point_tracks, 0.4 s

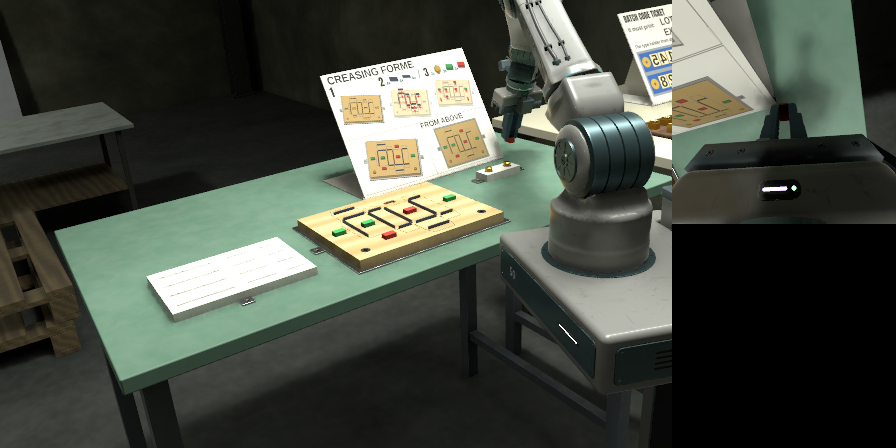R 433 -226 1627, -2 78 62, 94 -20 28, 13. Base. Camera 517, -10 -92 -38
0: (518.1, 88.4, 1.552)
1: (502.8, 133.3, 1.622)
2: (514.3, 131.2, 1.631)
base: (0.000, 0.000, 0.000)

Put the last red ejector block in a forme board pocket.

0: (487.4, 88.6, 1.482)
1: (477.4, 134.5, 1.557)
2: (489.6, 133.4, 1.558)
base: (0.000, 0.000, 0.001)
